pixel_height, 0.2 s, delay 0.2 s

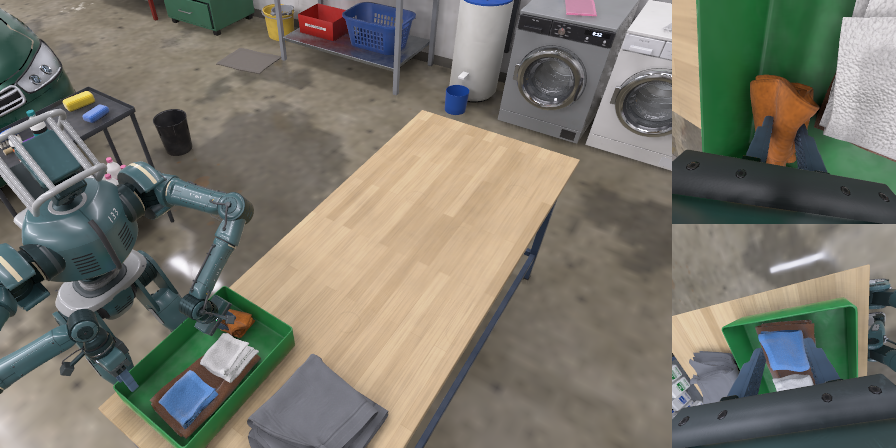R -588 1148 633, 21 96 -16, -77 26 57, 51. L -401 1307 920, 26 89 37, -52 45 -73, 28. Base. Camera 1350, -3 69 72, 100 4 0

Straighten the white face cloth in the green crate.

R126380202 L227321044500500500516 B500500500
